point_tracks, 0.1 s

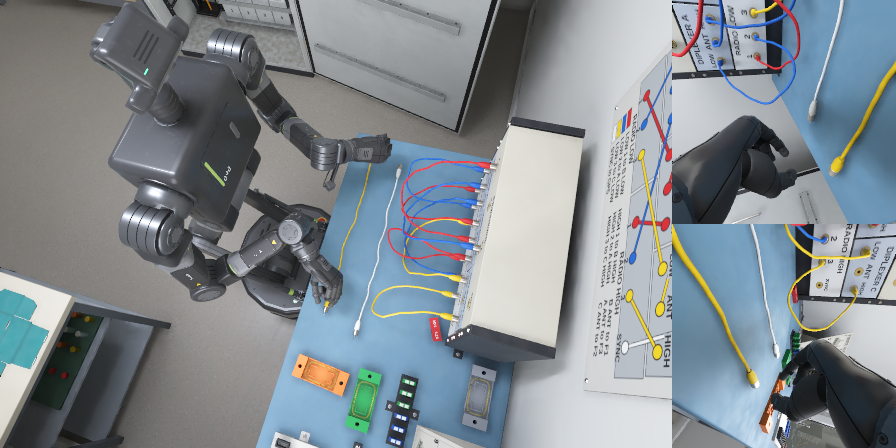R -30 208 1097, -15 91 38, 95 24 -20, 10, tips 15 29 124, 15 65 125, 6 44 74, -10 40 66, -22 39 59. L 132 -233 1212, 35 -48 81, -93 -29 23, 10, tips 15 -29 124, 15 -65 126, 7 -44 74, -10 -40 66, -22 -39 59. Base. Camera 1150, -12 -34 -93
0: (330.0, 261.1, 1.052)
1: (318.4, 298.9, 1.100)
2: (329.0, 301.9, 1.094)
3: (0.015, 0.029, 0.124)
4: (0.015, 0.065, 0.125)
5: (0.006, 0.044, 0.074)
6: (-0.010, 0.040, 0.066)
7: (-0.022, 0.039, 0.059)
10: (367.9, 158.5, 1.115)
11: (374.7, 143.2, 1.216)
12: (384.3, 145.6, 1.209)
13: (0.015, -0.029, 0.124)
14: (0.015, -0.065, 0.126)
15: (0.007, -0.044, 0.074)
16: (-0.010, -0.040, 0.066)
17: (-0.022, -0.039, 0.059)
base: (0.000, 0.000, 0.000)

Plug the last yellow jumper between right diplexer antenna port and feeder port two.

0: (330.1, 261.1, 1.052)
1: (318.5, 298.8, 1.100)
2: (329.1, 301.9, 1.094)
7: (-0.021, 0.039, 0.059)
10: (362.6, 160.1, 1.133)
11: (367.4, 145.0, 1.235)
12: (377.0, 147.0, 1.229)
13: (0.015, -0.030, 0.124)
14: (0.015, -0.064, 0.126)
17: (-0.022, -0.039, 0.060)
